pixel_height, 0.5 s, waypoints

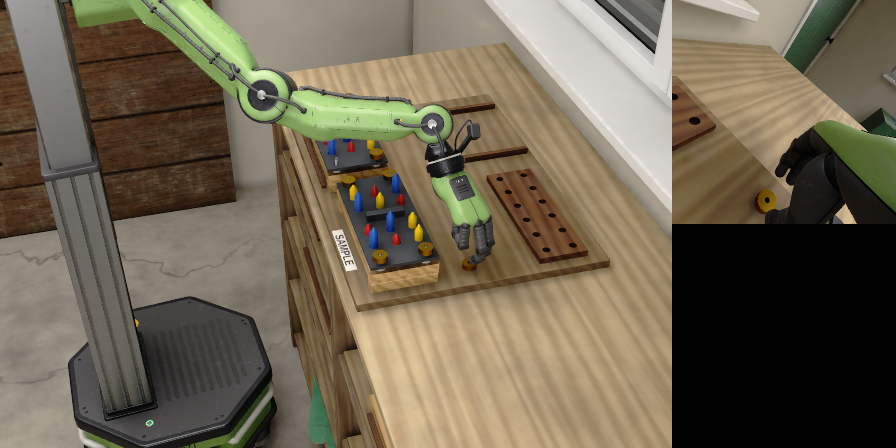R 194 994 1239, 0 100 0, 44 0 -90, 35, tips 15 21 124, 24 72 125, 6 72 126, -10 40 66. Base. Camera 1060, -2 60 80, 100 4 0

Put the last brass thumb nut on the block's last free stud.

R469261034500492500499t500500500i500501500m500500500r500500499 B500500500
